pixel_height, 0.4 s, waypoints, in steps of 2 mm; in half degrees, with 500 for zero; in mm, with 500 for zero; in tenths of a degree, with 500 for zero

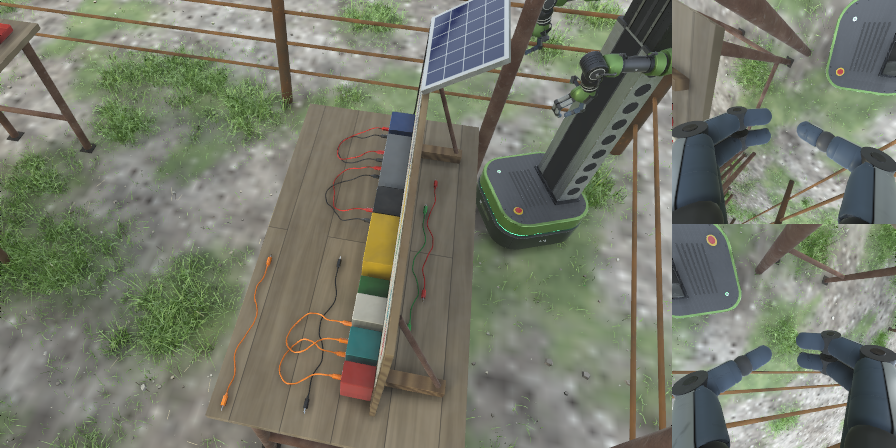R 791 1265 1725, -35 93 -11, -92 -36 -16, 24, tips 0 -21 130, 12 20 131, -12 20 131. L 858 1267 1350, -36 93 -1, 92 36 18, 25, tips 0 22 130, 12 -20 131, -12 -20 131. Base. Camera 2248, 0 83 56, 100 0 0

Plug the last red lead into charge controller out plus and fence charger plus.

R520052491500500500499t500500500i500500500m500500500 L559115491500500500501t500501500i500499500m500500499 B499622371
